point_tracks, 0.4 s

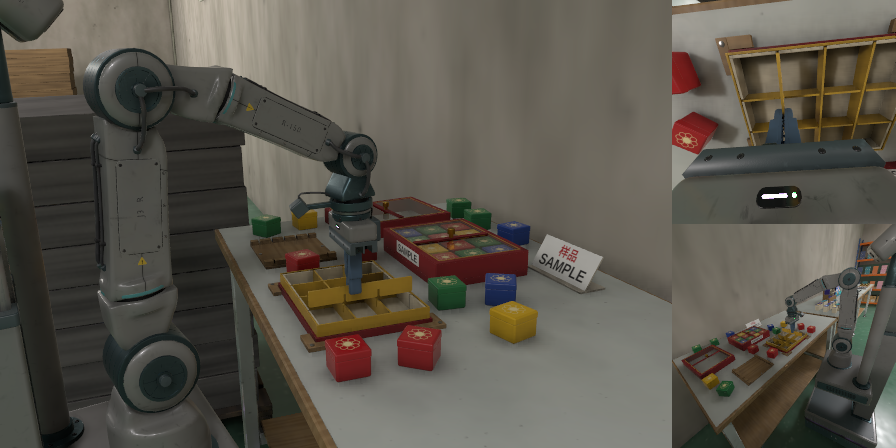R 30 104 1063, 4 96 28, -31 -25 92, 2. Base. Camera 453, -3 -96 -27
0: (350.5, 215.9, 1.029)
1: (355.0, 286.7, 1.053)
2: (350.7, 282.3, 1.073)
base: (0.000, 0.000, 0.000)

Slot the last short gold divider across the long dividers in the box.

0: (349.9, 220.3, 1.028)
1: (354.3, 290.9, 1.052)
2: (350.3, 286.8, 1.071)
